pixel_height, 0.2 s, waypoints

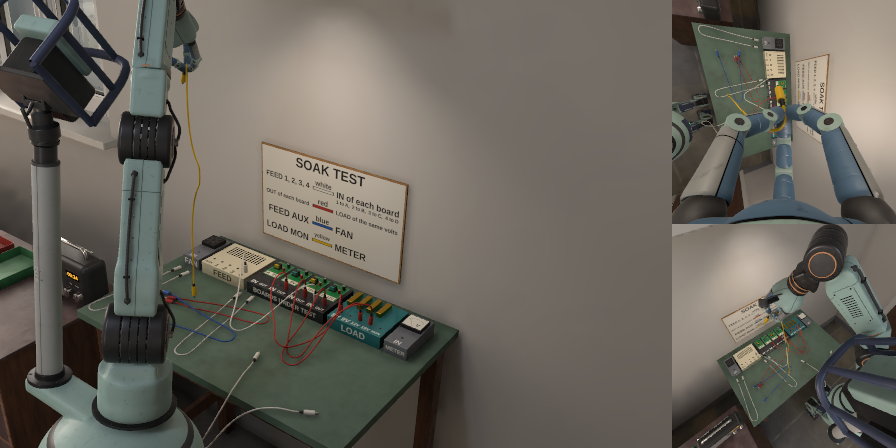R -329 413 1610, 5 86 50, 90 -26 36, 2, tips 0 -8 146, 10 5 148, -7 4 146. Base. Camera 1131, 1 45 89, 100 -3 0

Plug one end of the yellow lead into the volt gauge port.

R185064718500500500498t500501499i496498499m502499499 B500500500
